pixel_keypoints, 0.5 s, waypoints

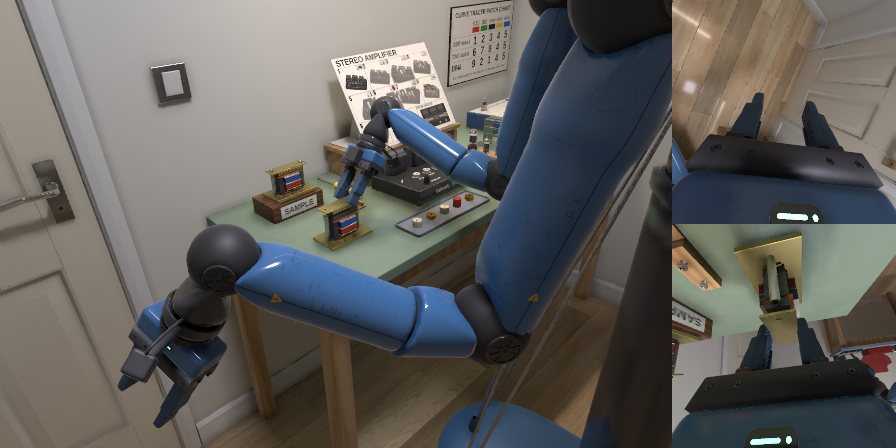R 25 -65 1050, -42 91 3, 63 32 -70, 37. L -230 212 539, -51 78 36, -77 -60 22, 54. Base. Camera 538, -7 -88 -47

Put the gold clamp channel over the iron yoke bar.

R530393502507459490512463514 L351653500 B500500500
